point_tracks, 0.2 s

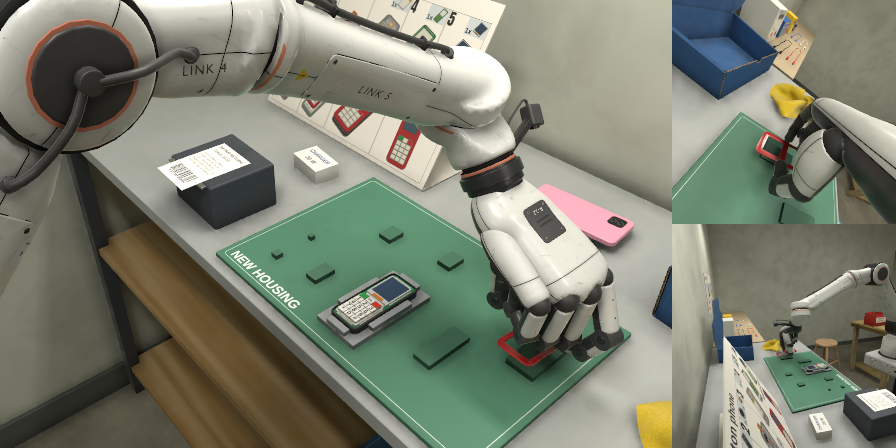R 233 129 770, 2 80 59, 64 44 -63, 23, tips 24 36 154, 24 97 156, 9 63 91, -15 60 81, -31 59 74. Camera 602, -1 -80 -60
0: (558.8, 254.4, 0.699)
1: (525.0, 326.4, 0.783)
2: (556.3, 347.1, 0.757)
3: (0.024, 0.036, 0.154)
4: (0.024, 0.097, 0.156)
5: (0.009, 0.063, 0.091)
6: (-0.015, 0.060, 0.081)
7: (-0.031, 0.059, 0.074)

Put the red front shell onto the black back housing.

0: (530.7, 242.3, 0.702)
1: (507.1, 318.5, 0.782)
2: (526.5, 331.3, 0.765)
3: (0.024, 0.039, 0.153)
4: (0.024, 0.095, 0.155)
5: (0.009, 0.063, 0.092)
7: (-0.030, 0.058, 0.075)
